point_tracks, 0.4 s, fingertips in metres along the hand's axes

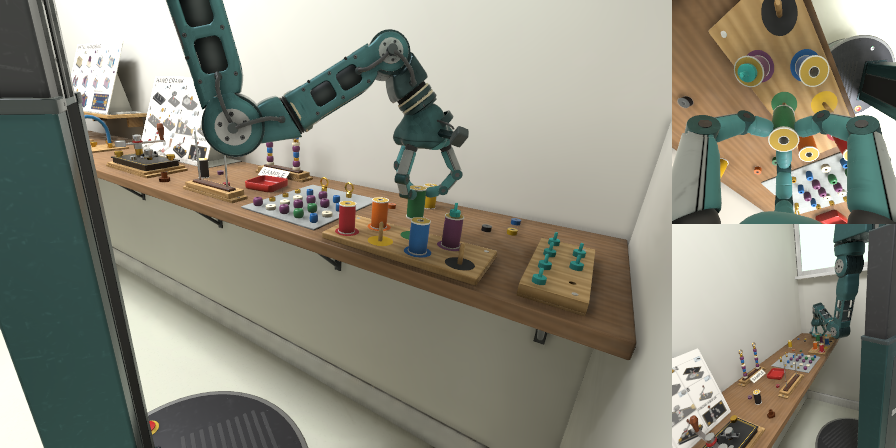R 145 -48 663, -2 93 36, -99 -7 11, 27, tips 0 -22 135, 19 11 135, -18 10 135. Base. Camera 278, 3 -93 -36
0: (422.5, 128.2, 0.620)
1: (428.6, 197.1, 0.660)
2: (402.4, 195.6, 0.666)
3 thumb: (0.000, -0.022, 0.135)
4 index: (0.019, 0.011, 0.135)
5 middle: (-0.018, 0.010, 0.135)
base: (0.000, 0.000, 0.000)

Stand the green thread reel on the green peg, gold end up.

0: (420.7, 143.7, 0.629)
1: (422.7, 210.5, 0.670)
2: (405.1, 209.4, 0.674)
3 thumb: (0.000, -0.015, 0.130)
4 index: (0.007, 0.004, 0.127)
5 middle: (-0.006, 0.003, 0.128)
